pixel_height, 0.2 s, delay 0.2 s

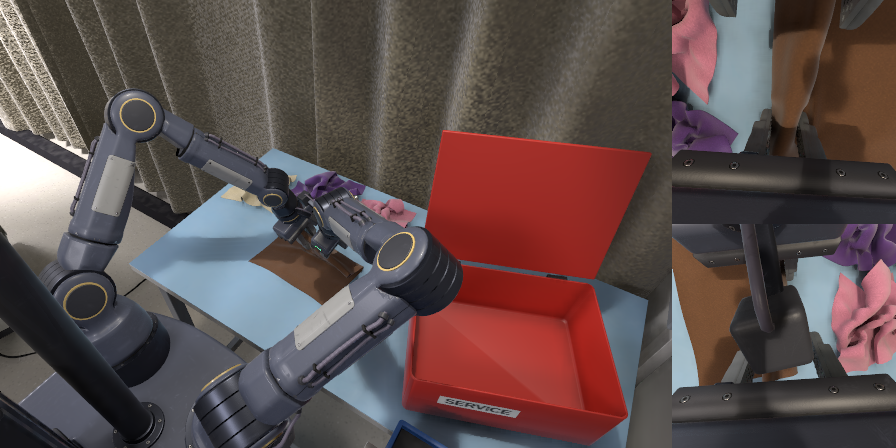R -7 782 692, -3 92 40, 60 -30 74, 55. L -69 844 760, 32 94 13, -60 31 -74, 26. Base. Camera 868, 0 72 70, 100 0 0

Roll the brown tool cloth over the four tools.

R332239087481499515500 L309239027517500487498 B500500500
